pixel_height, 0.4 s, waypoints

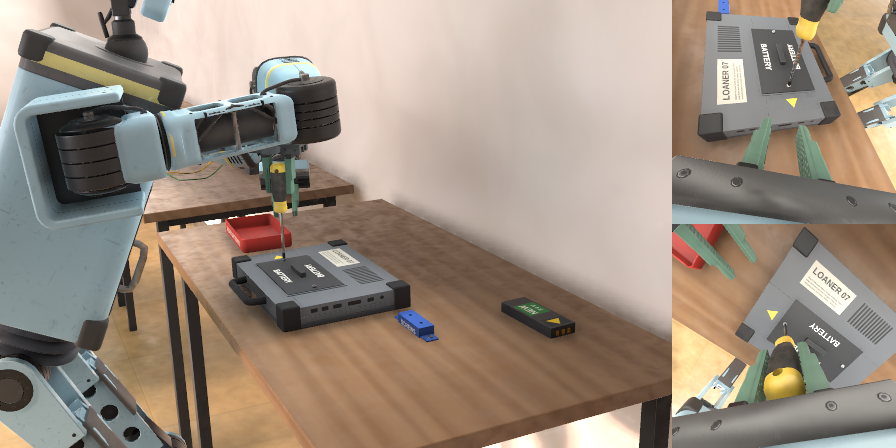R -130 382 1605, -1 100 4, 95 2 -31, 33. L -132 465 1733, 2 64 -76, -100 0 -3, 30. Base. Camera 584, -1 28 96, 100 5 0

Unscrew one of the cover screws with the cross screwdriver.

R279187200501395499467 L285209118 B500500500
